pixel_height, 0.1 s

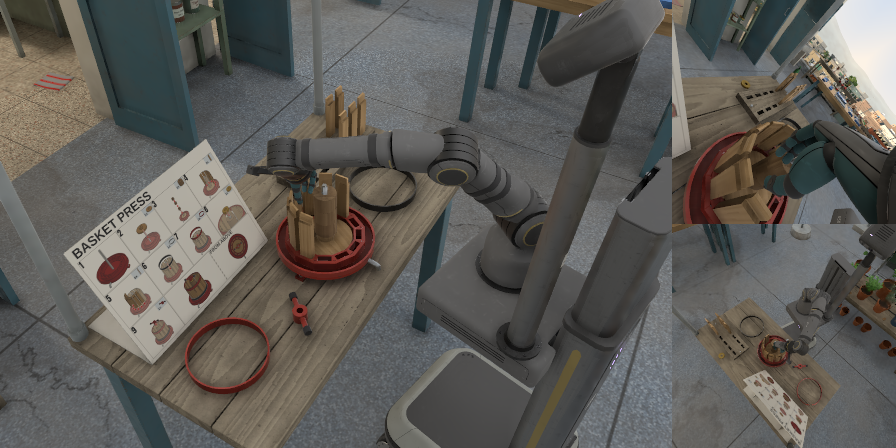R -76 896 1004, 0 100 0, 35 0 94, 27, tips 12 20 105, 18 59 105, 3 59 106. Base. Camera 1108, 0 70 71, 100 0 0

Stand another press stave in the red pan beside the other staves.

R301172213500474500501t500500500i500500500m500500500 B500500500
